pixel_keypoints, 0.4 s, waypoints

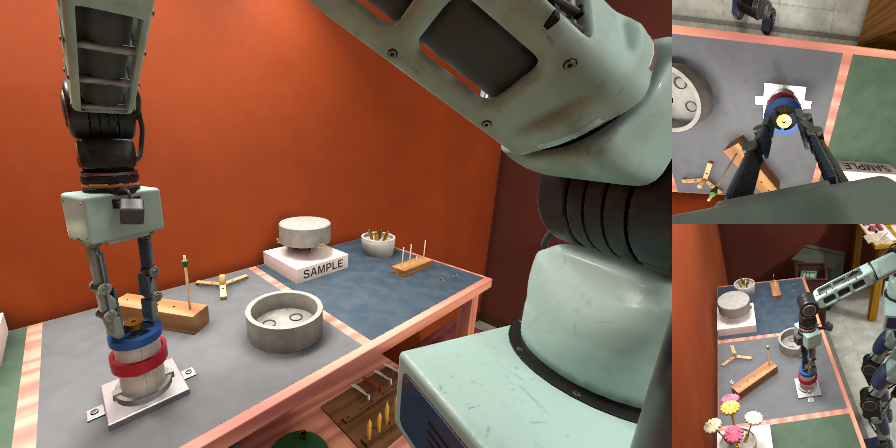R -297 132 472, -1 97 25, -48 21 -85, 38. Base. Camera 389, 1 -97 -26

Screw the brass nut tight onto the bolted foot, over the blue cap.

R281483482313593484272617483 B500500500
